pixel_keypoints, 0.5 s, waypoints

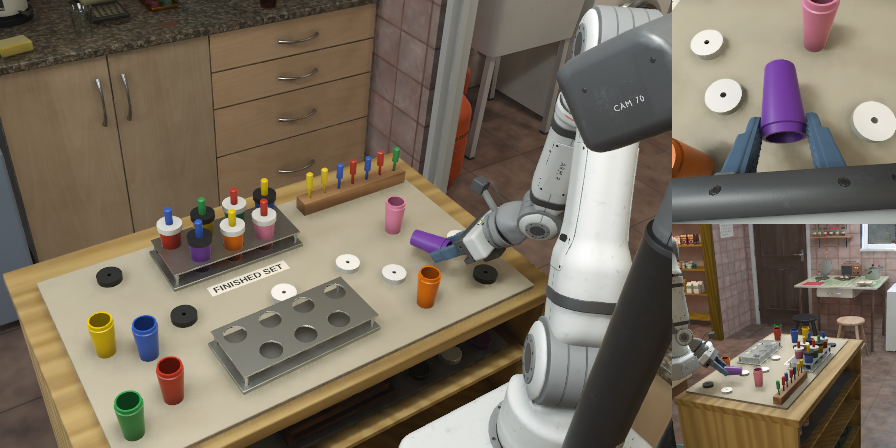R 204 47 1361, -61 29 74, 57 -48 66, 40. Base. Camera 1815, 5 -79 -61

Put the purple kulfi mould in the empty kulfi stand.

R643442439596494452602486434 B500500500
